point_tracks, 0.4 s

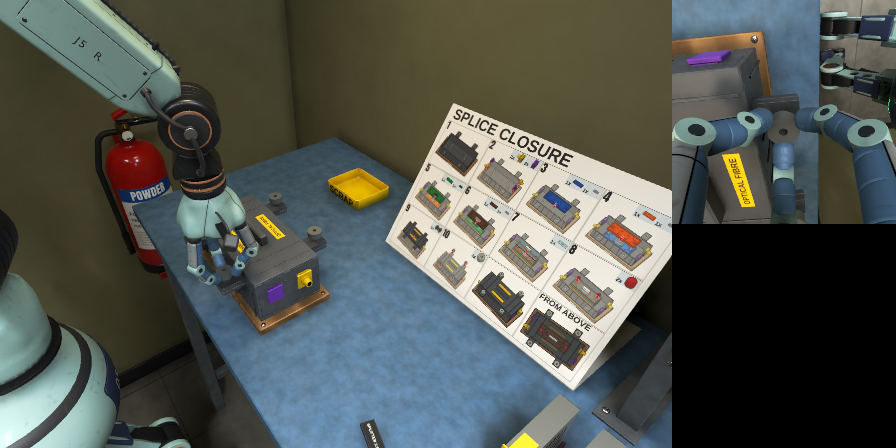R -178 71 692, 2 80 60, -100 2 1, 20, tips 0 -18 146, 15 9 146, -16 9 147. Base. Camera 581, -2 -80 -60
0: (208.2, 205.3, 0.620)
1: (235.1, 267.8, 0.691)
2: (210.0, 268.2, 0.692)
3: (0.000, -0.018, 0.146)
4: (0.015, 0.009, 0.146)
5: (-0.016, 0.009, 0.147)
base: (0.000, 0.000, 0.000)

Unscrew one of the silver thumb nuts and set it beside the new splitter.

0: (208.0, 204.7, 0.619)
1: (231.0, 266.6, 0.692)
2: (215.0, 267.9, 0.691)
3: (0.000, -0.009, 0.142)
4: (0.003, 0.001, 0.139)
5: (-0.002, 0.000, 0.139)
